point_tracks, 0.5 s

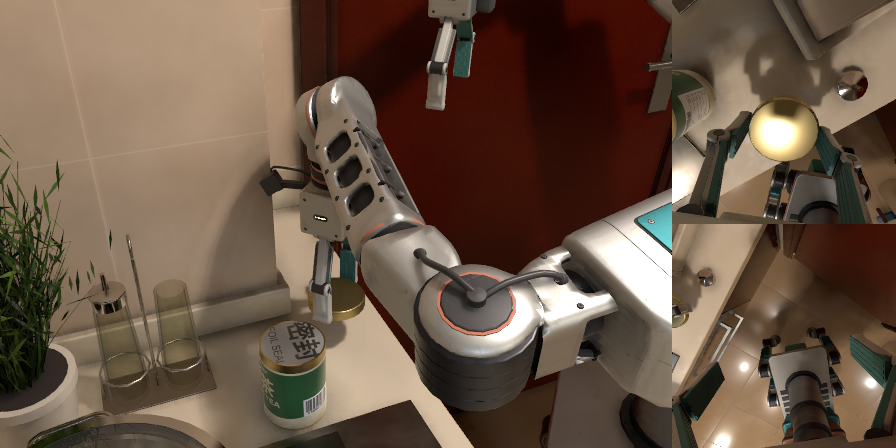R 173 -203 967, 0 85 52, 39 -48 78, 144. L 0 95 890, 0 85 53, 39 -49 78, 80. Camera 629, 0 -85 -52
0: (455.6, 10.4, 0.904)
1: (433.3, 109.0, 0.903)
2: (460.6, 74.9, 1.031)
10: (335.2, 218.1, 0.827)
11: (348.5, 271.2, 0.930)
12: (320.5, 311.7, 0.851)

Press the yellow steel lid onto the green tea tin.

0: (455.5, 10.6, 0.904)
1: (433.2, 109.3, 0.903)
2: (460.5, 75.1, 1.031)
10: (302.7, 195.3, 0.708)
11: (320.8, 261.2, 0.807)
12: (288.9, 302.5, 0.736)
